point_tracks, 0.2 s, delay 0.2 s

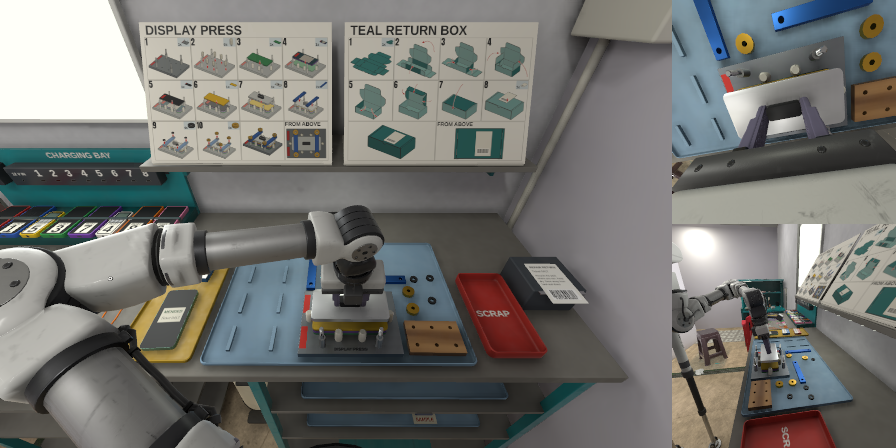R 29 158 562, 0 65 76, 100 0 0, 44. Base. Head 0 38. Camera 562, 0 -79 -62
0: (352.0, 269.2, 0.471)
1: (333.8, 298.8, 0.562)
2: (364.4, 298.8, 0.562)
base: (0.000, 0.000, 0.000)
head: (0.001, 0.665)

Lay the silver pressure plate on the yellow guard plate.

0: (351.6, 273.5, 0.476)
1: (335.9, 302.2, 0.568)
2: (361.7, 302.2, 0.568)
